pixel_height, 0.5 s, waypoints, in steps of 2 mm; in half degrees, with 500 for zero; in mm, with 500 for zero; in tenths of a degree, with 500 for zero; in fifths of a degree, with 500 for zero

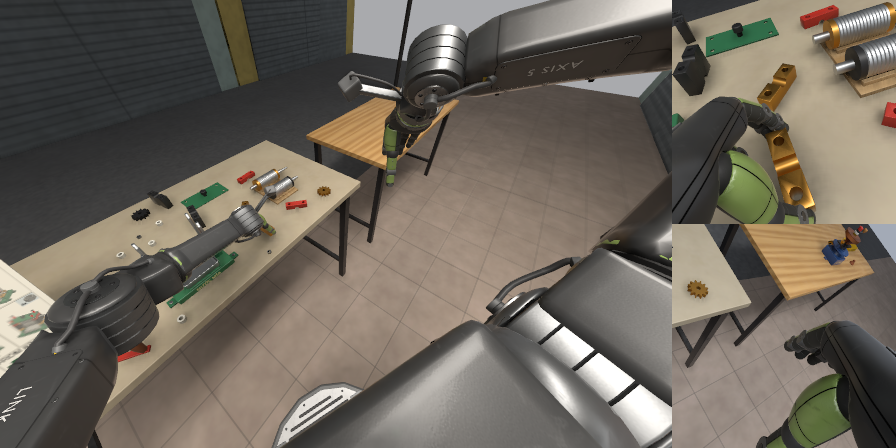R 114 266 421, 0 100 0, 12 0 99, 96, tips 15 -12 123, 21 106 124, 4 106 125, -13 107 122, -28 104 102. L -249 570 521, 25 90 35, 81 0 -58, 77, tips 14 -3 125, 24 -95 126, 6 -95 125, -10 -40 60, -21 -40 54. Base. Head -28 47. Camera 1417, 0 73 68, 100 0 0

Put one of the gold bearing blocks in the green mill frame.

R388163575500500500500t500500500i500500500 L262223428499502500486t505450490i499526500m499527496r499498497l500498497 B500501500
